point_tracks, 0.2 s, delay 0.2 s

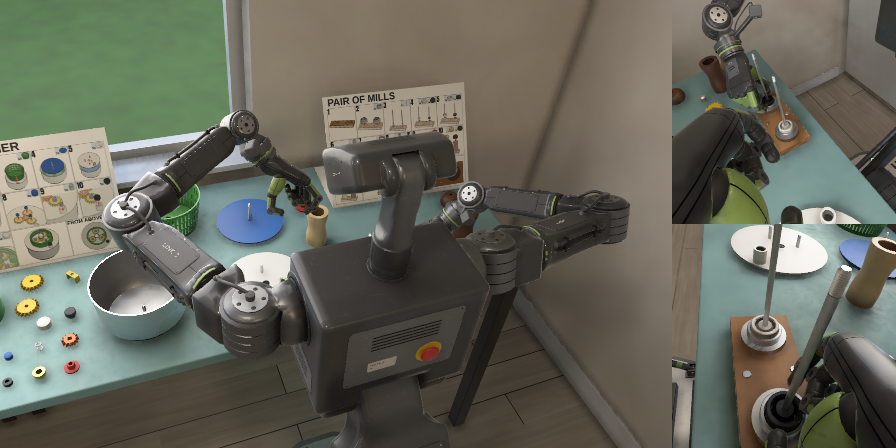R 198 109 1453, -13 95 29, -98 -16 9, 24, tips 16 20 107, 16 74 108, 6 43 73, -10 40 64, -22 39 57. L -91 -16 1288, 1 95 30, -98 7 -19, 26, tips 17 -19 106, 16 -75 108, 6 -44 74, -10 -40 66, -21 -39 59. Base. Camera 1079, 6 -74 -67
0: (424.1, 221.1, 1.418)
1: (424.7, 269.1, 1.451)
2: (406.8, 266.0, 1.455)
3: (0.016, 0.020, 0.107)
4: (0.016, 0.074, 0.108)
5: (0.006, 0.043, 0.073)
6: (-0.010, 0.040, 0.064)
7: (-0.022, 0.039, 0.057)
10: (291.0, 161.1, 1.251)
11: (282.5, 216.3, 1.283)
12: (303.4, 214.8, 1.292)
13: (0.017, -0.019, 0.106)
14: (0.016, -0.075, 0.108)
15: (0.006, -0.044, 0.074)
16: (-0.010, -0.040, 0.066)
17: (-0.021, -0.039, 0.059)
base: (0.000, 0.000, 0.000)

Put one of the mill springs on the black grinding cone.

0: (424.4, 219.5, 1.418)
1: (424.9, 267.5, 1.451)
2: (407.1, 264.5, 1.455)
3: (0.016, 0.019, 0.107)
5: (0.006, 0.044, 0.074)
6: (-0.010, 0.040, 0.066)
7: (-0.021, 0.039, 0.059)
10: (287.2, 160.9, 1.256)
11: (281.0, 215.9, 1.288)
12: (298.5, 214.4, 1.296)
13: (0.017, -0.024, 0.106)
14: (0.016, -0.070, 0.108)
